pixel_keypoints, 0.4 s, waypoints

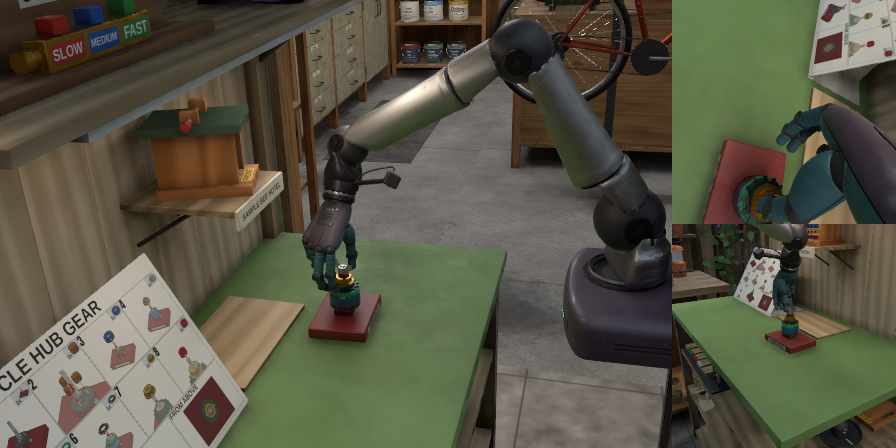R 9 94 1391, 16 83 53, -52 53 -67, 57, tips 15 8 124, 23 80 125, 6 80 125, -10 40 66, -21 39 60. Base. Camera 770, -7 -91 -40

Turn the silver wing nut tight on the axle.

R478497498499561496479594500t503508500m500500500r500500500l500500500 B500500500
